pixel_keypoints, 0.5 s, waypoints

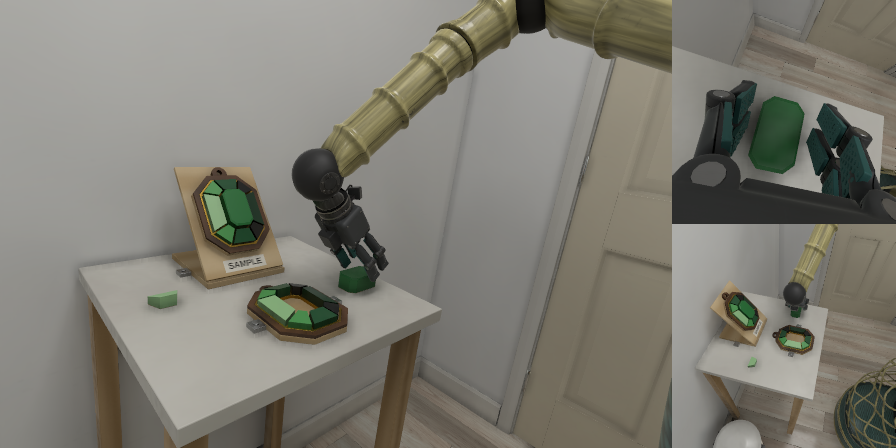R 54 76 787, 36 68 63, 69 26 -67, 67. Base. Camera 325, 11 -96 -26

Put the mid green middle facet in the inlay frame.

R505494500514547488536562512 B500500500
